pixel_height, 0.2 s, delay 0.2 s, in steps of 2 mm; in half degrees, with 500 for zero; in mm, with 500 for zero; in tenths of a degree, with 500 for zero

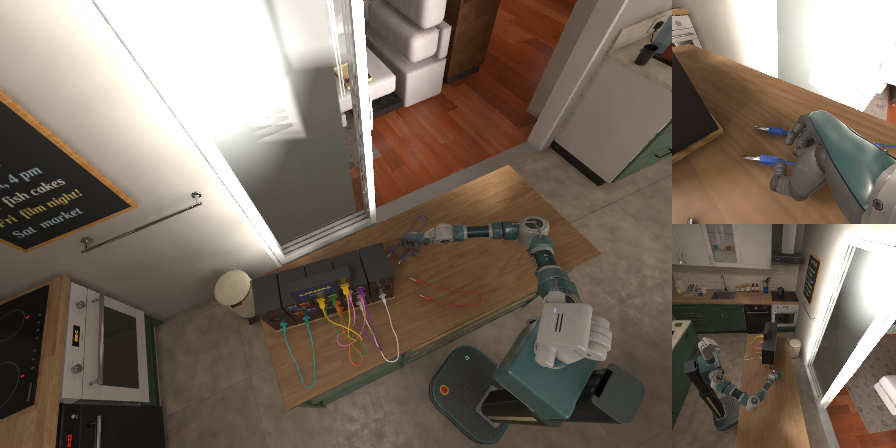R 139 1343 652, -42 83 -36, -65 0 76, 14, tips 17 27 107, 17 68 108, 6 44 75, -10 40 66, -21 39 60. Base. Camera 2213, -12 84 53, 99 14 0

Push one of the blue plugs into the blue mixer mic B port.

R402256428500504500501t500500500i500500499m500500499r500500500l500500500 B500500500
